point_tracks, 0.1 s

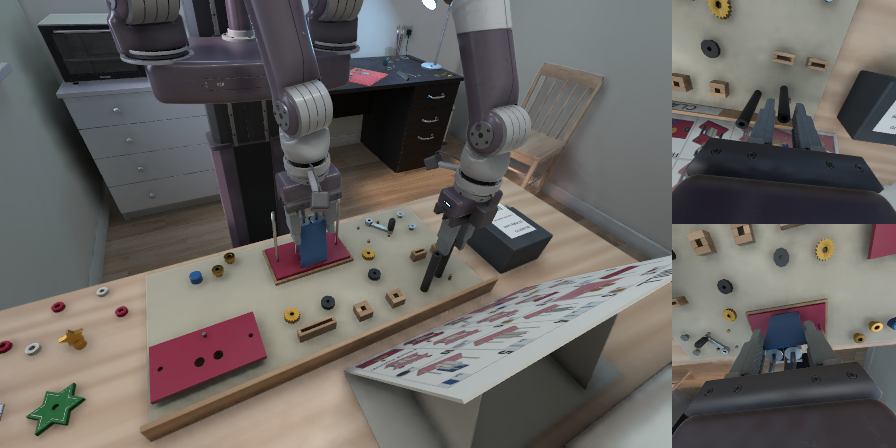R -43 11 564, 1 74 67, -90 29 -31, 55. L 217 37 584, -5 76 65, 90 -24 35, 27. Base. Camera 497, 5 -76 -65
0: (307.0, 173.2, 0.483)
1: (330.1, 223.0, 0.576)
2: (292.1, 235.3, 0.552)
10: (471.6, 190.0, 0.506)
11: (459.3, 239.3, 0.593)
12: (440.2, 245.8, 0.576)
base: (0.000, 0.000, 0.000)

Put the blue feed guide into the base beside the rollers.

0: (307.2, 174.0, 0.484)
1: (327.3, 224.7, 0.575)
2: (294.3, 235.1, 0.554)
